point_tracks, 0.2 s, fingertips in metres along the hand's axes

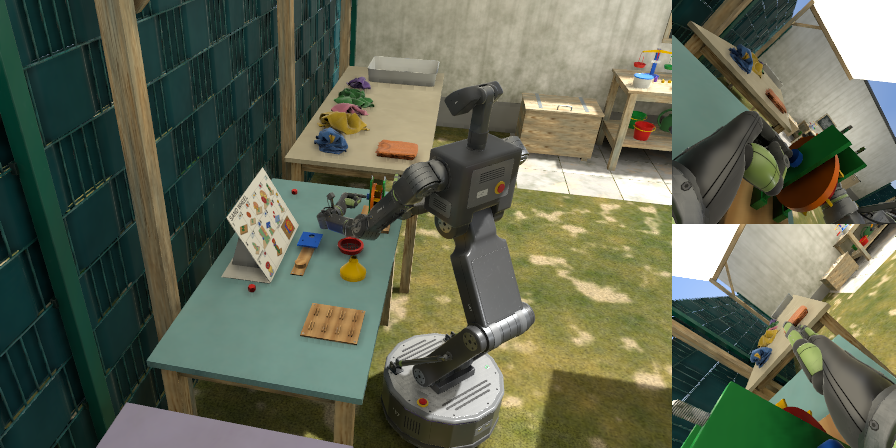R 199 -179 2527, -76 -35 54, 65 -38 66, 29, tips 56 104 74, 26 143 97, 4 153 102, -17 145 97, -40 123 85. L 120 -116 2455, 97 -14 21, 25 56 -79, 0, tips 21 -44 80, 17 -48 125, 6 -44 75, -10 -40 67, -22 -38 60. Base. Camera 1282, 2 -85 -52
0: (401.8, 191.7, 2.462)
1: (376.3, 184.9, 2.511)
2: (382.9, 181.2, 2.543)
3 thumb: (0.056, 0.104, 0.074)
4 index: (0.026, 0.143, 0.097)
5 middle: (0.004, 0.153, 0.102)
6 ring: (-0.017, 0.145, 0.097)
7 little: (-0.040, 0.123, 0.085)
10: (336.0, 200.0, 2.430)
11: (363.4, 197.6, 2.447)
12: (362.0, 195.2, 2.463)
13 thumb: (0.021, -0.044, 0.080)
14 index: (0.017, -0.048, 0.125)
15 middle: (0.006, -0.044, 0.075)
16 ring: (-0.010, -0.040, 0.067)
17 little: (-0.022, -0.038, 0.060)
base: (0.000, 0.000, 0.000)

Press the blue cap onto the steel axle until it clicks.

0: (400.3, 191.5, 2.463)
1: (374.9, 184.7, 2.512)
2: (381.5, 181.0, 2.545)
4 index: (0.027, 0.143, 0.096)
6 ring: (-0.017, 0.144, 0.097)
10: (335.9, 200.0, 2.430)
11: (363.3, 197.5, 2.447)
12: (362.0, 195.1, 2.462)
14 index: (0.017, -0.047, 0.125)
15 middle: (0.006, -0.043, 0.075)
17 little: (-0.023, -0.038, 0.061)
